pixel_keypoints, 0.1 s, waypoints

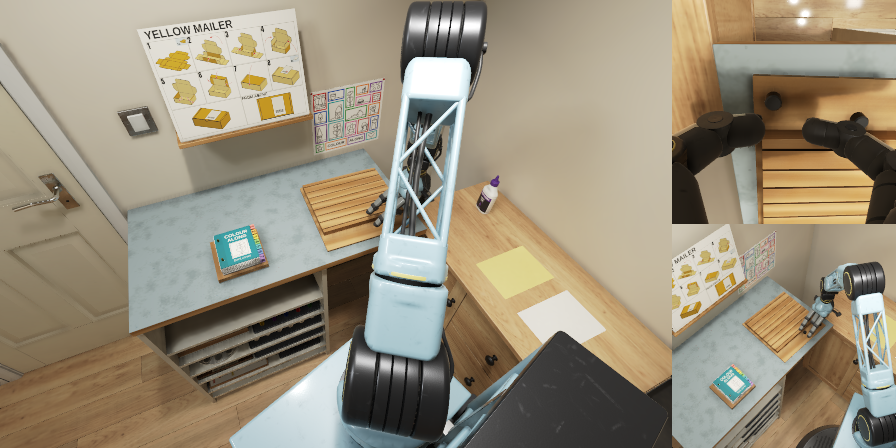R 242 -42 1157, -4 68 73, -94 23 -27, 29, tips 0 -27 158, 30 125 156, 0 25 160, -30 124 157. Camera 906, 0 -65 -76

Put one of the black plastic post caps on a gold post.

R577447506573481510565487510t500500500i500500500m500501500r500500500
